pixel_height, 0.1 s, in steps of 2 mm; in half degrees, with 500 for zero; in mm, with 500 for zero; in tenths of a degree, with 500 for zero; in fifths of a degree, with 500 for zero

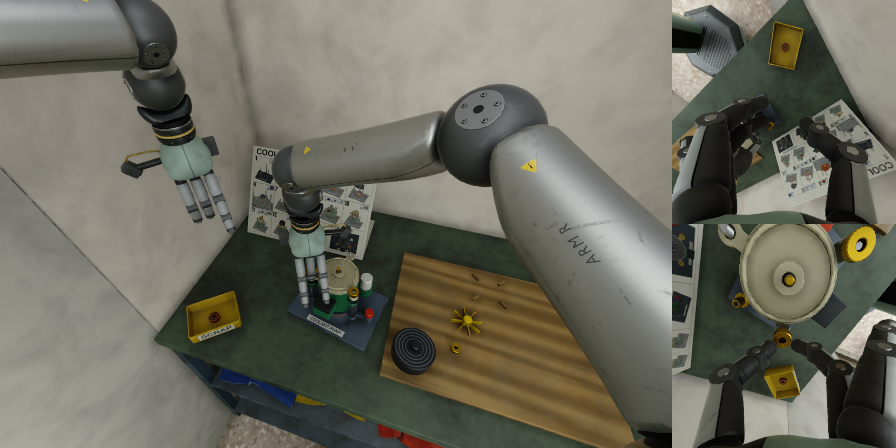R -63 583 430, -1 100 -1, 21 0 -98, 16, tips 0 -18 145, 23 99 132, 0 16 147, -23 99 132. L -259 394 445, 0 100 0, -51 0 86, 35, tips 0 27 145, 23 -26 146, 0 -26 146, -23 -103 129. Base. Head -1 45. Camera 1618, 0 71 70, 100 0 0

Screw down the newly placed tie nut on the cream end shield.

R309266518500448501501t500500500i500503497m500499500r500504496 L205203612t500500500i500500500m500500500r500500500 B500500500
